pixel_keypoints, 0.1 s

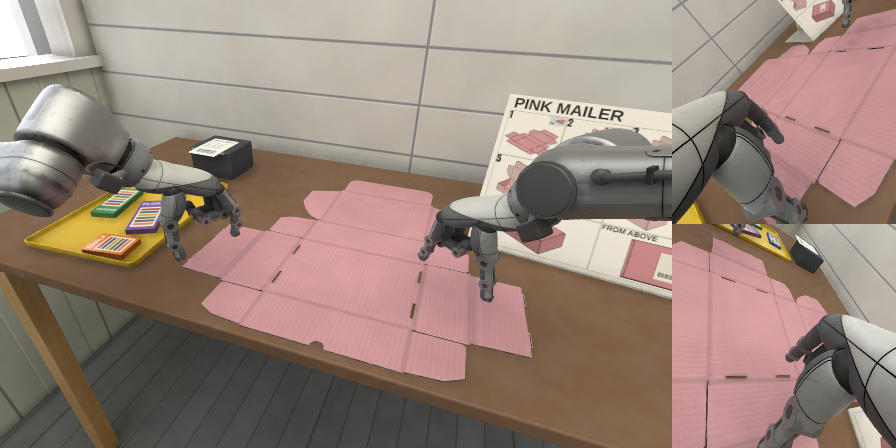R 171 70 535, -6 83 56, -60 -47 64, 65, tips 9 -5 134, 16 105 136, 7 47 80, -11 43 71. L -199 26 574, 8 85 53, -76 40 -52, 50, tips 11 -4 134, 16 -93 134, 7 -47 80, -11 -43 72. Base. Camera 411, 3 -85 -52

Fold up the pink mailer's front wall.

R603457560612578560562540541t500499500i500504499m500500500r500500500 L363437472370556478403530467t502490492i500509490m501501500r500500500 B500500500
